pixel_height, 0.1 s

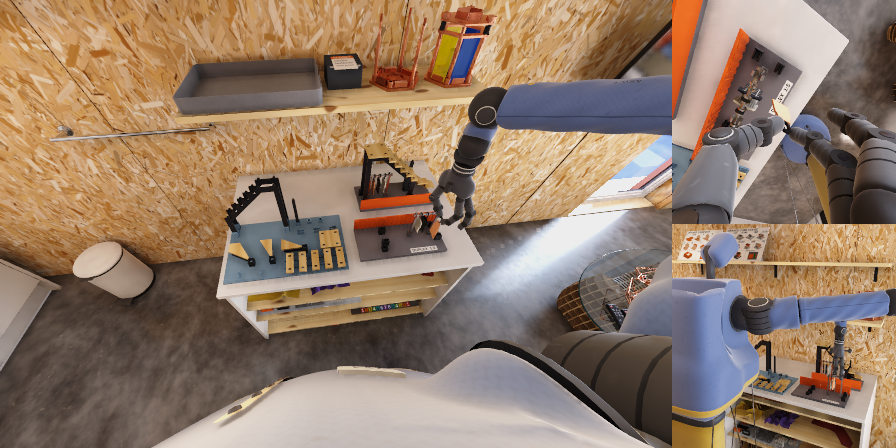R 367 630 533, 0 100 -10, 57 -8 -82, 30, tips 0 -11 173, 15 66 178, -15 18 177. Head -9 52. Camera 841, 0 79 62, 100 1 0

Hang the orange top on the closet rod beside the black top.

R441213192500495499485t500506498i500500500m500493498 E500500
